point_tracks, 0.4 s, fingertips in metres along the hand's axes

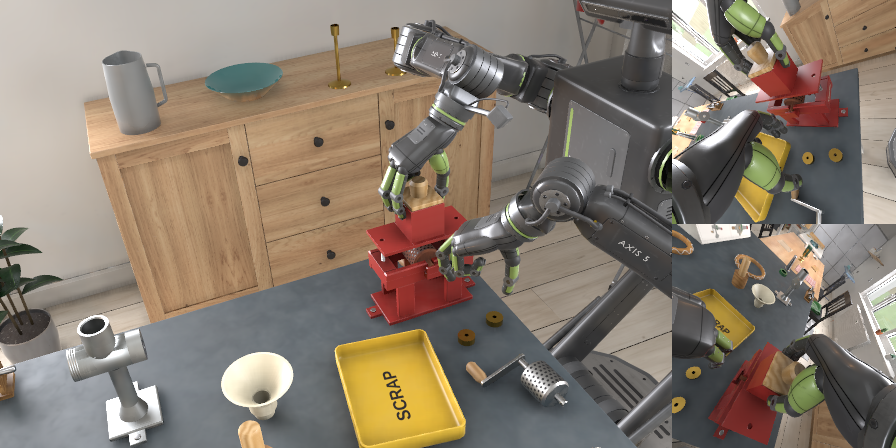R 132 -32 1055, 8 82 57, -93 26 -24, 52, tips 15 12 124, 24 79 126, 6 79 126, -10 42 56, -22 41 52. L 219 83 991, 8 82 57, 84 25 -48, 70, tips 15 -6 124, 23 -90 125, 6 -91 125, -10 -41 66, -21 -39 59. Base. Camera 779, -8 -82 -56
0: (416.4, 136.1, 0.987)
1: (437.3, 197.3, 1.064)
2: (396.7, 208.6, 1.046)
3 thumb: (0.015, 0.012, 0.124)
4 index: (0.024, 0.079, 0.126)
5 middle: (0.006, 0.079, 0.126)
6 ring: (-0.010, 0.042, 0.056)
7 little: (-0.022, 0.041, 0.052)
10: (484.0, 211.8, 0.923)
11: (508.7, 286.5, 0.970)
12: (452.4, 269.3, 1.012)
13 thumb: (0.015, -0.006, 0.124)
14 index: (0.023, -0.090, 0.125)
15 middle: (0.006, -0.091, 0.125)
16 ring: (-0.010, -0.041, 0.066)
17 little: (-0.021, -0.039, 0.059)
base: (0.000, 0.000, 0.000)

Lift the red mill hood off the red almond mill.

0: (397.3, 100.4, 1.032)
1: (414.6, 162.6, 1.107)
2: (383.3, 170.8, 1.093)
3 thumb: (0.017, 0.042, 0.118)
4 index: (0.023, 0.063, 0.123)
5 middle: (0.006, 0.064, 0.122)
7 little: (-0.021, 0.041, 0.052)
10: (467.2, 192.3, 0.928)
11: (489.0, 262.4, 0.985)
12: (439.7, 256.7, 1.006)
13 thumb: (0.015, -0.016, 0.124)
14 index: (0.023, -0.082, 0.126)
15 middle: (0.006, -0.082, 0.125)
16 ring: (-0.010, -0.041, 0.065)
17 little: (-0.021, -0.038, 0.059)
